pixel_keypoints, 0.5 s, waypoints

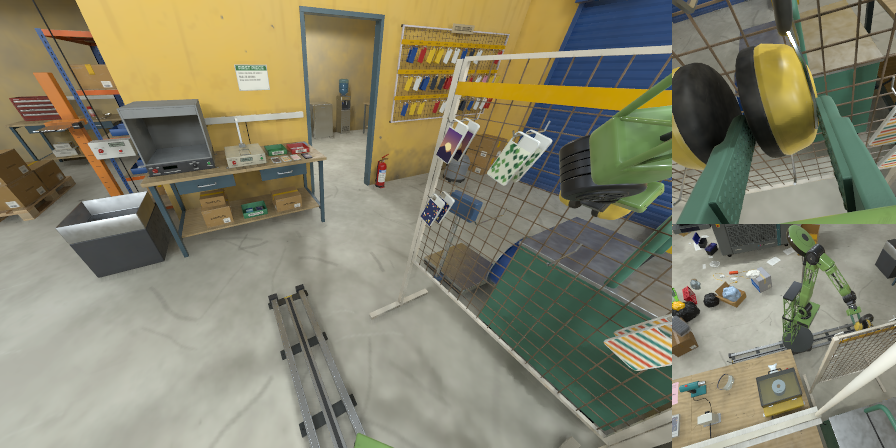R 611 -55 488, 82 13 56, 43 51 -74, 46. Base. Head 18 34. Camera 741, 0 -83 -56

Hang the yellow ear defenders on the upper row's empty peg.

R781443558771452541805468560 B500500500 E501499
